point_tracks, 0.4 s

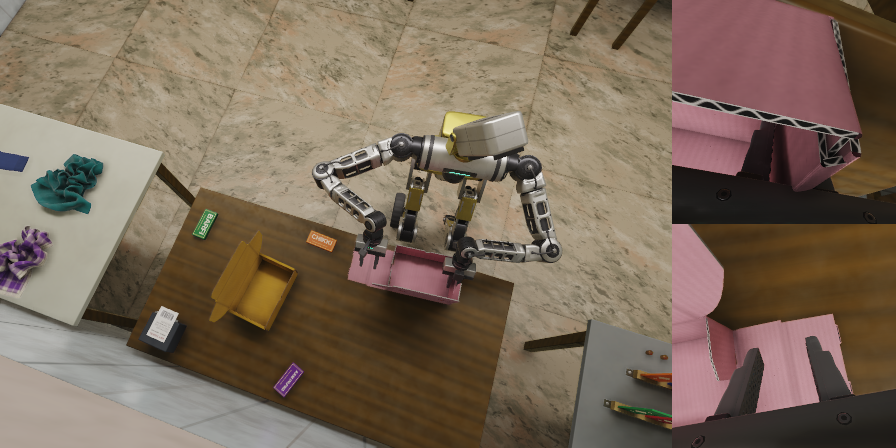R 119 148 1576, -6 75 66, -97 -20 13, 40. L 444 233 1626, -7 73 68, 97 20 -13, 18. Base. Camera 2440, -6 -33 -94
0: (371.1, 239.6, 1.497)
1: (375.3, 264.7, 1.572)
2: (359.3, 261.3, 1.580)
10: (459.7, 263.3, 1.544)
11: (456.4, 285.3, 1.624)
12: (446.3, 283.1, 1.629)
base: (0.000, 0.000, 0.000)

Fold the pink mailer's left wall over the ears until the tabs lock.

0: (371.1, 240.0, 1.497)
1: (375.3, 265.1, 1.573)
2: (359.3, 261.7, 1.581)
10: (460.3, 262.8, 1.536)
11: (457.3, 285.4, 1.614)
12: (447.0, 283.2, 1.619)
